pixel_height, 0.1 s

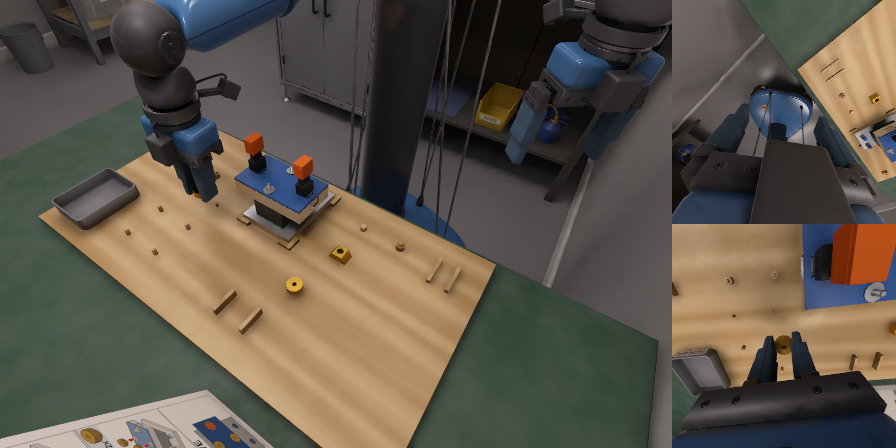R -205 396 428, 0 100 0, 86 0 -51, 23. L 284 279 384, 0 100 0, -100 0 -10, 94. Base. Camera 481, 1 74 67, 100 -2 0

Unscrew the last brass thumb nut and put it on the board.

R190188073500557500477 L554147202 B500500500
